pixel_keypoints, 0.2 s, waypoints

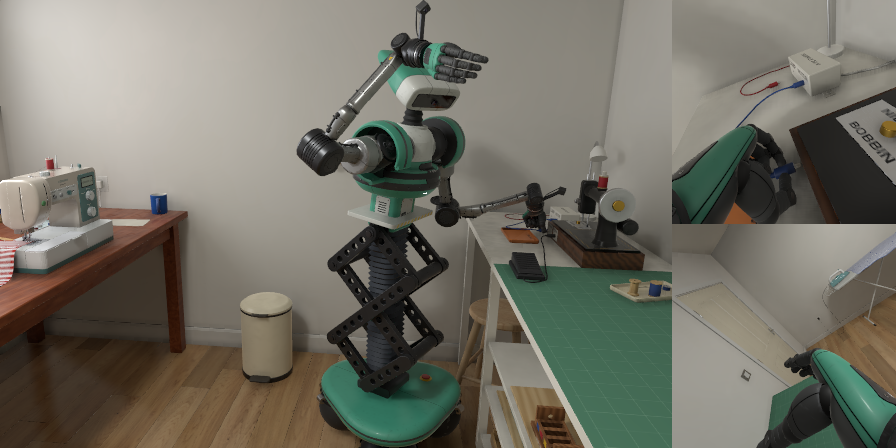R 315 -357 1154, 92 29 -28, -36 31 -88, 96, tips 15 -12 123, 21 106 124, 4 106 125, -13 107 122, -28 104 102. L 821 36 2093, 32 92 21, -7 25 -97, 2, tips 17 -34 106, 19 -57 108, 7 -45 62, -10 -44 55, -22 -42 51. Base. Camera 555, 1 -97 -25

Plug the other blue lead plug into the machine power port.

R589240500 L699470499706513502705512497t501492495i502510494m500500499r500500500l500500500 B500500500
